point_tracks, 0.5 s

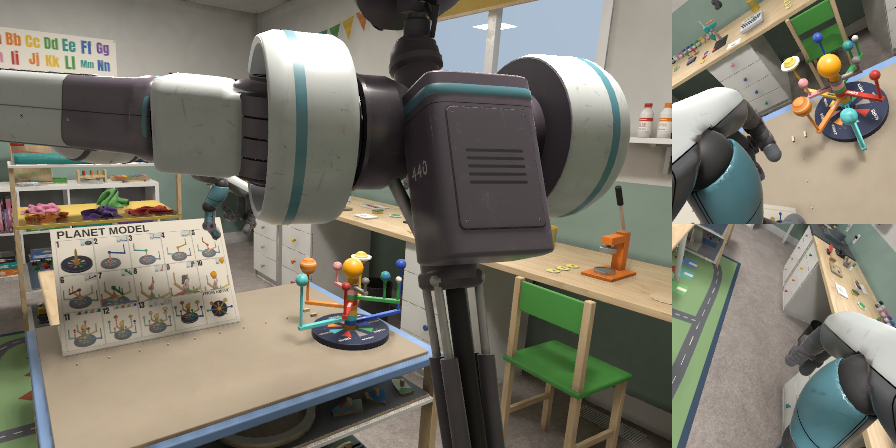R 272 -121 1587, -4 98 20, -29 -20 93, 119, tips 21 -14 152, 30 130 154, 6 130 155. L -242 18 1114, -3 98 19, -69 12 -72, 40, tips 22 -16 146, 22 -99 147, 9 -55 92. Camera 536, 3 -98 -20
0: (419.6, 150.0, 1.562)
1: (426.9, 189.4, 1.522)
2: (407.8, 183.8, 1.652)
3: (0.021, -0.014, 0.152)
4: (0.030, 0.130, 0.154)
5: (0.006, 0.130, 0.155)
10: (230.6, 179.5, 1.091)
11: (219.8, 232.6, 1.092)
12: (241.7, 229.3, 1.136)
13: (0.022, -0.016, 0.146)
14: (0.022, -0.099, 0.147)
15: (0.009, -0.055, 0.092)

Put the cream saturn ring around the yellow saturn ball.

done
